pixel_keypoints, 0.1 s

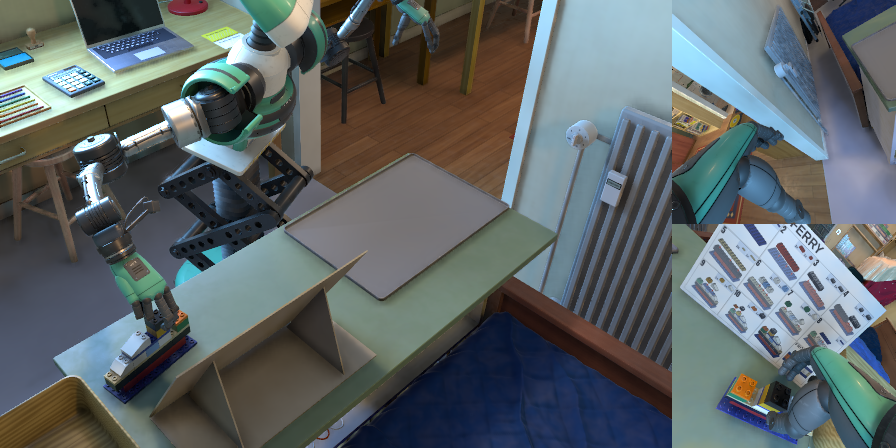R -348 174 1337, -2 77 64, 75 43 -50, 52, tips 15 13 124, 24 80 125, 6 80 125, -10 40 65, -21 39 60. L 234 -537 2066, -1 77 64, -92 -25 29, 96, tips 15 12 123, 21 -106 124, 4 -106 125, -13 -107 122, -28 -104 102. Base. Camera 1115, 1 -77 -64

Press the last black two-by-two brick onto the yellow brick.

R300557483298610486323640483t500496500i500504500m500505500r500500501l500500500 L580175500 B500500500
